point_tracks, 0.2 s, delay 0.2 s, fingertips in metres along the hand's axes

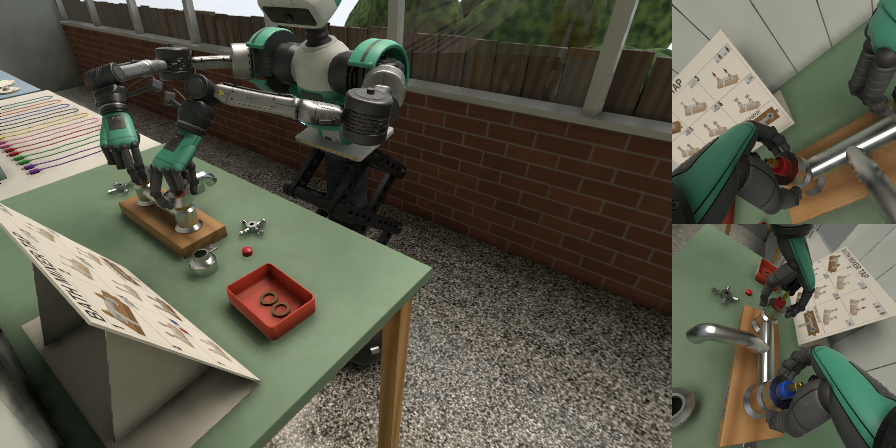R -467 -124 955, 3 81 58, 38 53 -76, 49, tips 15 15 125, 23 79 126, 6 78 126, -10 41 65, -21 39 59. L -332 -61 853, 4 82 57, 60 -48 64, 49, tips 15 -14 124, 24 -79 125, 6 -78 125, -10 -39 62, -22 -40 57. Base. Camera 1380, -4 -82 -56
0: (121.6, 122.3, 0.885)
1: (138.5, 164.7, 0.981)
2: (138.7, 177.1, 0.929)
3 thumb: (0.015, 0.015, 0.125)
4 index: (0.023, 0.079, 0.126)
5 middle: (0.006, 0.078, 0.126)
6 ring: (-0.010, 0.041, 0.065)
7 little: (-0.021, 0.039, 0.059)
10: (162.8, 141.7, 0.785)
11: (192.4, 187.7, 0.875)
12: (164.7, 201.7, 0.831)
13 thumb: (0.015, -0.014, 0.124)
14 index: (0.024, -0.079, 0.125)
15 middle: (0.006, -0.078, 0.125)
16 ring: (-0.010, -0.039, 0.062)
17 little: (-0.022, -0.040, 0.057)
base: (0.000, 0.000, 0.000)

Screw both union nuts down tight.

0: (121.4, 121.9, 0.886)
1: (128.1, 168.3, 0.967)
2: (149.6, 172.9, 0.942)
6 ring: (-0.010, 0.040, 0.065)
7 little: (-0.021, 0.039, 0.060)
10: (163.6, 141.4, 0.785)
11: (182.8, 186.7, 0.881)
12: (175.7, 202.9, 0.824)
16 ring: (-0.010, -0.040, 0.065)
17 little: (-0.021, -0.039, 0.058)
